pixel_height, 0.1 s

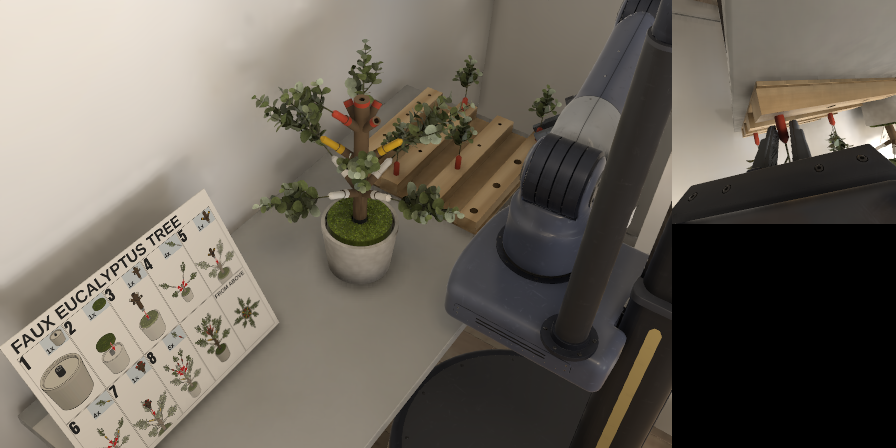R 460 1113 1411, -86 50 8, -9 0 -100, 18. Base. Camera 1173, 0 71 71, 100 1 0

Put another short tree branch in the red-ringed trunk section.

R538131059500500500482 B500500500
